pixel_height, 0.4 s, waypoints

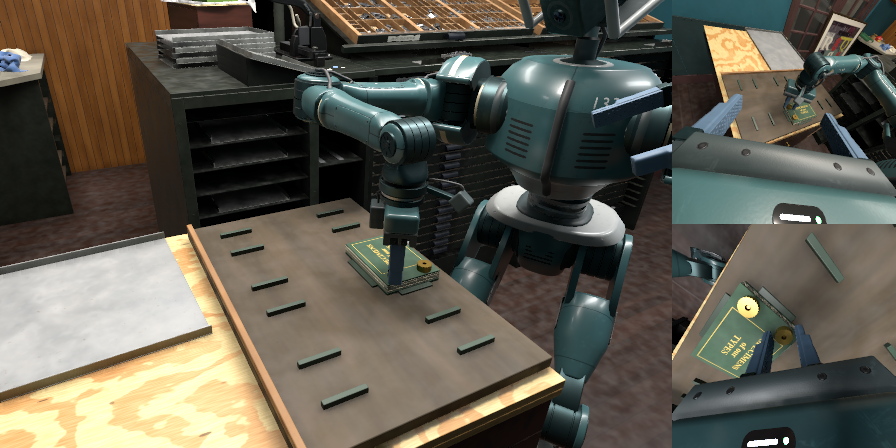R 100 408 624, -1 100 -1, -12 -1 -99, 31. L 320 154 508, -89 42 15, 10 -13 99, 110. Base. Camera 490, 1 47 89, 100 -2 0

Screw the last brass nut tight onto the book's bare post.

R395269083501390501500 B500500500
